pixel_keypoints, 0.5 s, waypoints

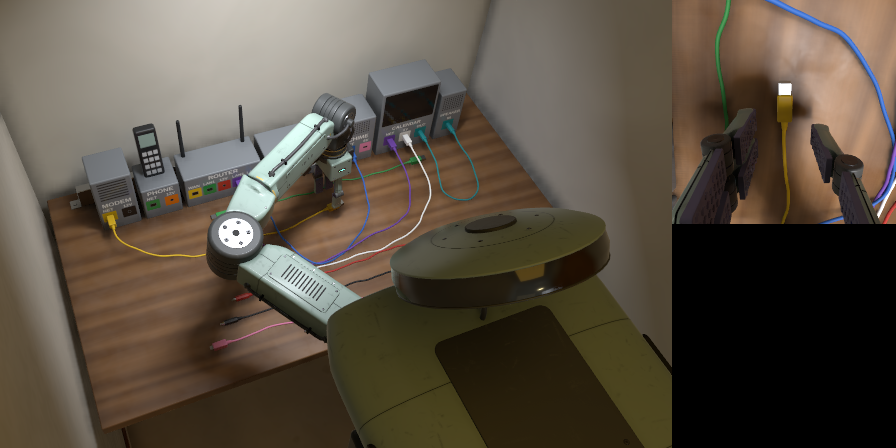R -14 -71 1646, -4 60 80, 51 70 -50, 44. Base. Camera 2123, 6 -61 -79

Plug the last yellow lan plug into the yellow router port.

R493420522487461517496479524 B500500500
